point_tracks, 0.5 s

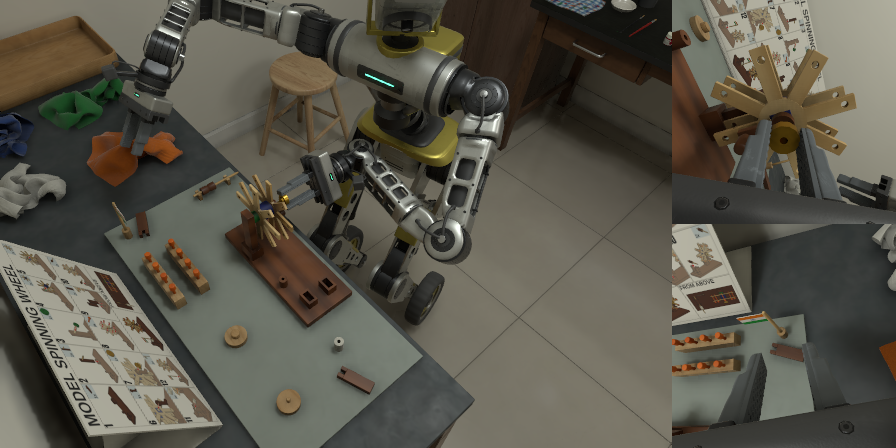R -428 -165 1076, -40 88 25, -73 -47 50, 34. L -105 -55 1083, -76 49 -44, -30 -85 -43, 24. Base. Camera 938, 2 -64 -77
0: (148.3, 90.2, 1.045)
1: (137.9, 149.6, 1.062)
2: (124.2, 139.4, 1.089)
10: (328.7, 171.9, 1.136)
11: (281.8, 187.9, 1.074)
12: (289.0, 206.1, 1.093)
base: (0.000, 0.000, 0.000)

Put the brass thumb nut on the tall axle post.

10: (326.3, 173.4, 1.133)
11: (281.2, 194.6, 1.076)
12: (284.5, 202.9, 1.085)
